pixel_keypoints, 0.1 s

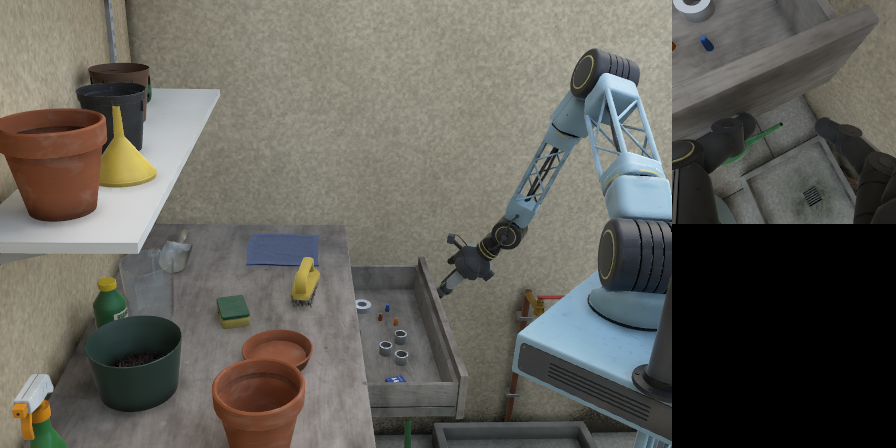R 310 186 1939, -56 60 57, 46 -35 82, 60, tips 0 -41 176, 30 124 157, 0 43 178, -30 125 157. Camera 993, 2 -92 -40

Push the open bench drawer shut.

R616564502580603497589584502t500492501i500500501m500501500r500499501
